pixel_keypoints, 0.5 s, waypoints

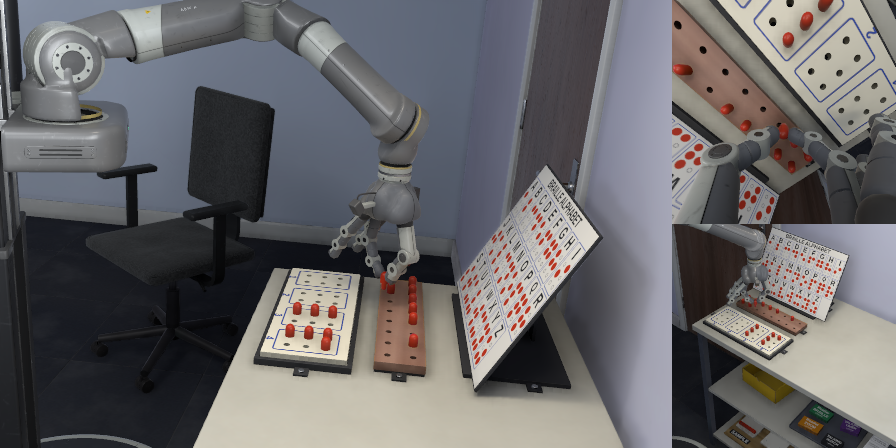R 92 85 1381, -7 94 32, -64 -29 71, 9, tips 0 -18 175, 30 113 166, 0 15 178, -30 113 166. Camera 1426, 7 -94 -32

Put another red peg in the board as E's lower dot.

R506472487504567490498562486t500512495i500485510m500483492r500488508
